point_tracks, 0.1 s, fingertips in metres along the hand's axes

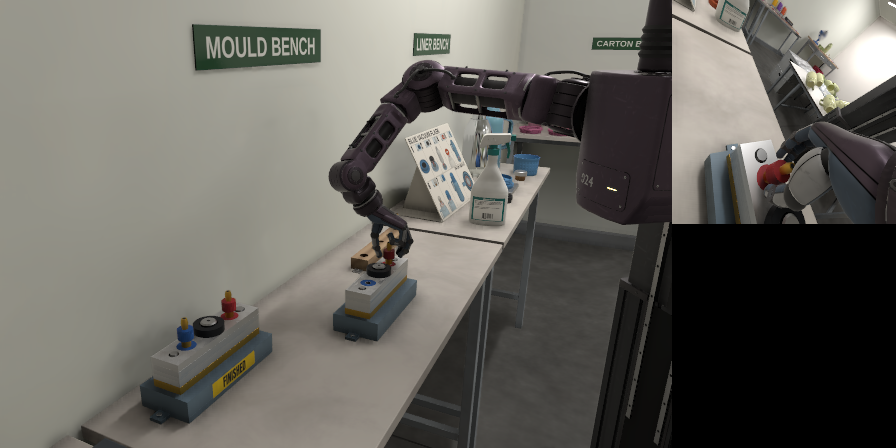R 117 62 1206, 0 96 29, 98 -6 18, 32, tips 13 17 104, 20 62 105, 6 62 105, -8 34 55, -18 32 50. Base. Camera 559, 0 -95 -32
0: (390.0, 198.0, 1.171)
1: (377.1, 252.1, 1.201)
2: (400.2, 250.5, 1.210)
3 thumb: (0.013, 0.017, 0.104)
4 index: (0.020, 0.062, 0.105)
5 middle: (0.006, 0.062, 0.105)
6 ring: (-0.008, 0.034, 0.055)
7 little: (-0.018, 0.032, 0.050)
base: (0.000, 0.000, 0.000)

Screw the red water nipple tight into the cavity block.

0: (390.1, 198.1, 1.171)
1: (377.6, 252.1, 1.201)
2: (399.7, 250.6, 1.210)
3 thumb: (0.013, 0.019, 0.104)
4 index: (0.020, 0.060, 0.105)
5 middle: (0.006, 0.059, 0.105)
7 little: (-0.017, 0.032, 0.050)
